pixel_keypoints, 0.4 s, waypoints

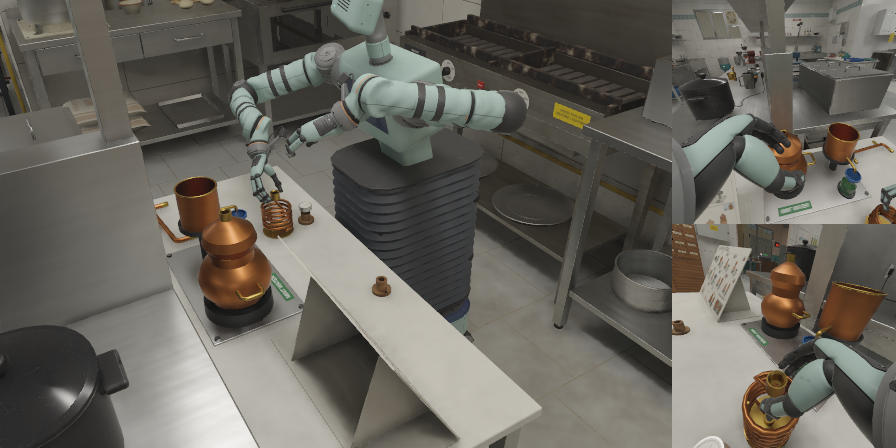R -172 -84 1636, 52 83 19, -50 48 -72, 44, tips 13 11 105, 18 68 105, 3 67 105. L -76 -166 1275, -40 36 84, 77 -36 52, 35, tips 12 -16 104, 18 -63 105, 3 -63 105. Base. Camera 927, -3 -84 -54

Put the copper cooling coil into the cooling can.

R413398500443448497431459503t500507500i500492500m500492500 L485341500475377501453390499t500500500m500500500 B500500500
